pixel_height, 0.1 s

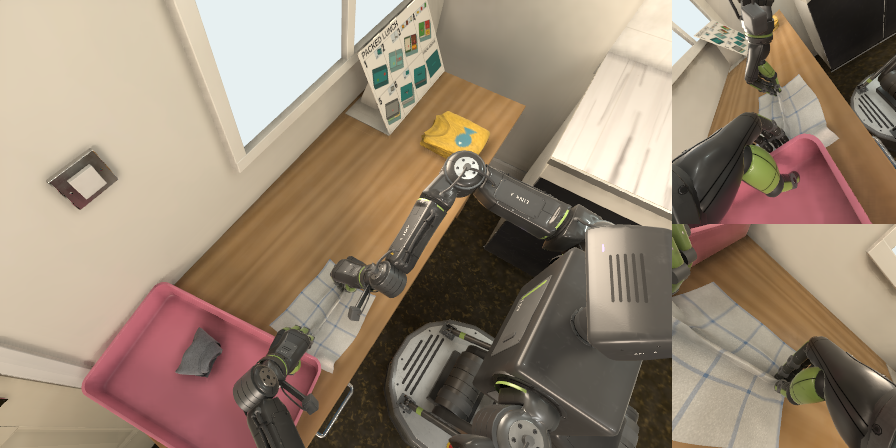R 17 958 343, 0 100 0, -80 0 60, 0, tips 14 39 125, 20 51 126, 4 51 126, -13 47 121, -28 49 109. L -91 926 160, 1 100 1, -43 1 -90, 44, tips 15 -17 124, 21 -76 125, 4 -76 125, -13 -77 122, -27 -78 109. Base. Camera 980, -1 87 49, 100 1 0

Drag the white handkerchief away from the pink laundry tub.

R343287022500500500500t505530486i499482491m501491495r500500500l500500500 L300355055500500500491t500495500i500505500m500505500r500505500l500505500 B500500500
